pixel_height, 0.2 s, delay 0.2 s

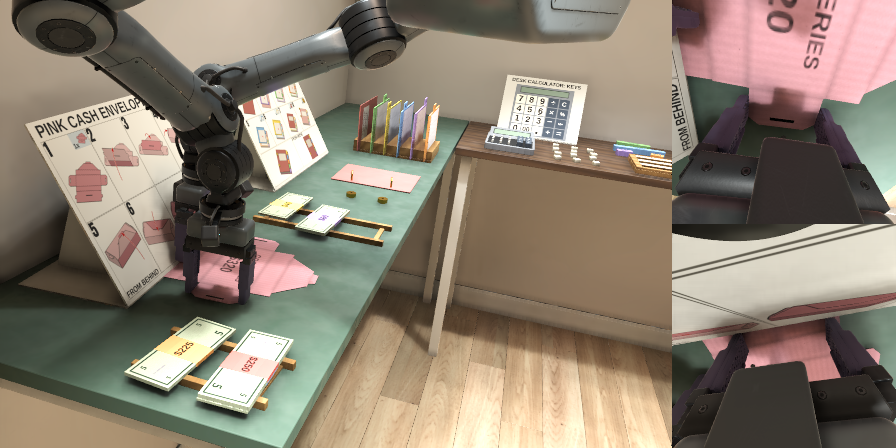R -212 466 1018, -5 100 0, 25 2 97, 94. L -149 475 873, -4 100 1, 98 4 -20, 79. Base. Camera 489, 3 37 93, 100 -9 0

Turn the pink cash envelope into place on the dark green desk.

R193244020502504502500 L238294013498502496490 B500500500
